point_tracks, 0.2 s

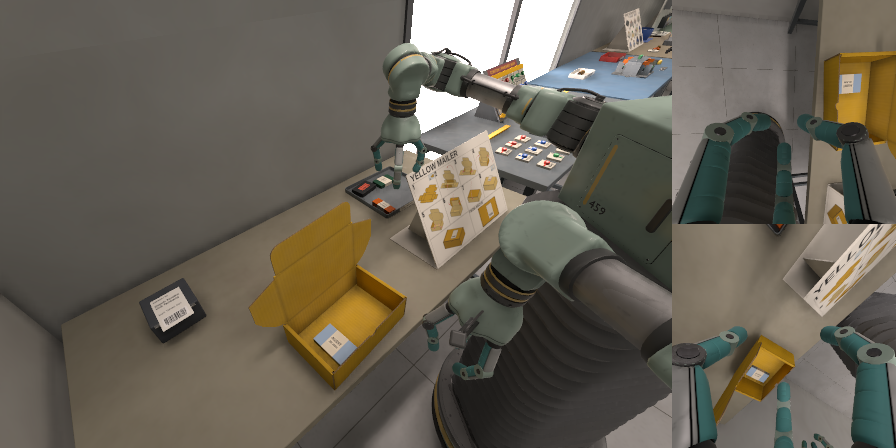R 156 -132 764, 6 77 63, 77 37 -52, 92, tips 0 -54 146, 47 27 147, -47 27 147. L 185 203 482, -21 78 59, -93 -35 13, 36, tips 0 26 147, 22 -13 146, -22 -13 146. Base. Camera 703, -6 -77 -64
0: (400.0, 124.9, 0.688)
1: (377.7, 165.1, 0.793)
2: (416.3, 177.5, 0.734)
3: (0.000, -0.054, 0.146)
4: (0.047, 0.027, 0.147)
5: (-0.047, 0.027, 0.147)
10: (488.9, 302.8, 0.411)
11: (433.7, 342.5, 0.486)
12: (467.5, 356.3, 0.479)
13: (0.000, 0.026, 0.147)
14: (0.022, -0.013, 0.146)
15: (-0.022, -0.013, 0.146)
base: (0.000, 0.000, 0.000)

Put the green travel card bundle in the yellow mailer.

0: (396.5, 110.6, 0.737)
1: (374.7, 150.9, 0.839)
2: (413.2, 159.6, 0.788)
10: (488.8, 303.0, 0.411)
11: (433.4, 342.6, 0.485)
12: (467.7, 356.6, 0.478)
14: (0.023, -0.013, 0.146)
